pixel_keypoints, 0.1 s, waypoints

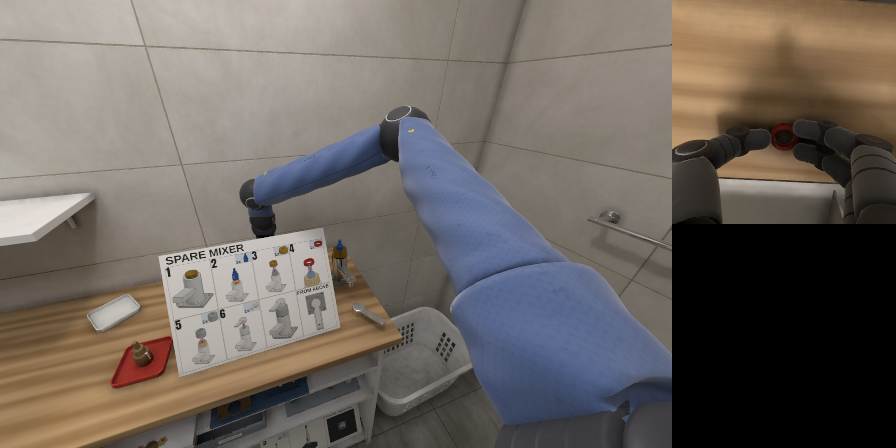R -231 213 886, 0 87 49, 94 -16 30, 25, tips 0 -26 159, 15 20 160, -15 22 160. Base. Camera 616, 0 -88 -48

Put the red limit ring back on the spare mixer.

R432545500431586502441584498t500501500i500500500m500498500 B500499500
